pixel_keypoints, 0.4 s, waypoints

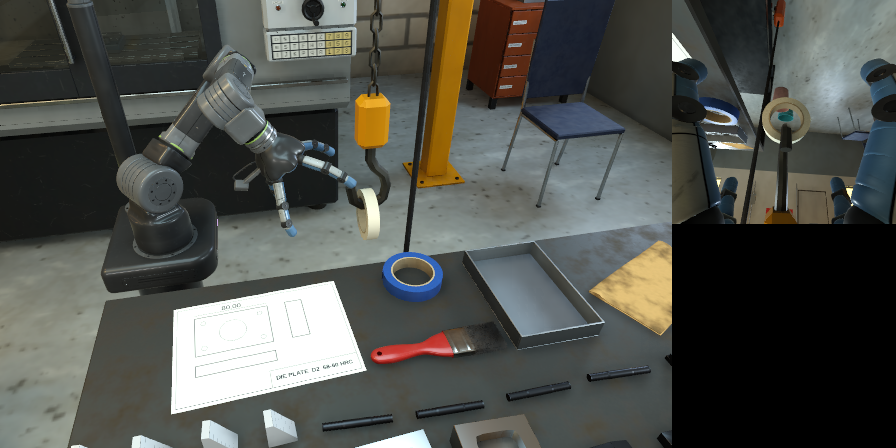R -44 -65 950, 58 58 57, 35 -81 47, 150, tips 0 -103 136, 103 0 135, 0 103 135, -103 0 135. Camera 1608, 0 -80 -60

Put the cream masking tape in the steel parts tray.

R467446579485546583516450564t500500500i500500500m500500500r500500500
